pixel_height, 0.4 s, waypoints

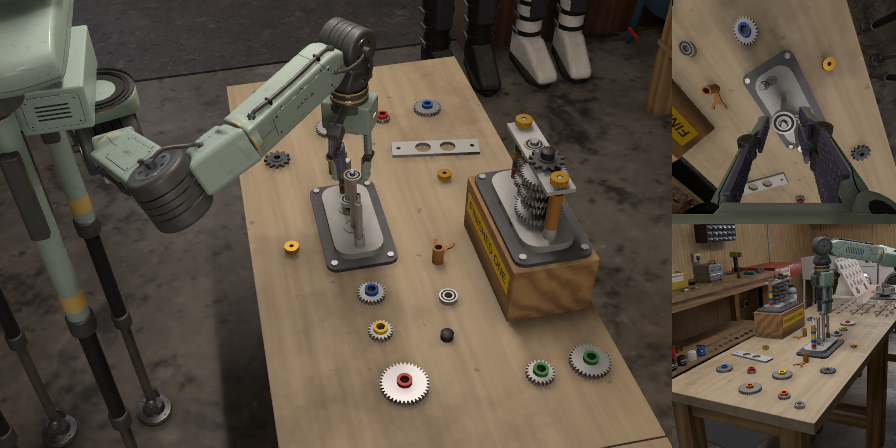R -9 891 1118, 0 100 0, -94 0 34, 37. Base. Camera 1054, -3 68 74, 100 4 0

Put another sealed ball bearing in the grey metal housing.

R351166164500500500481 B500500500
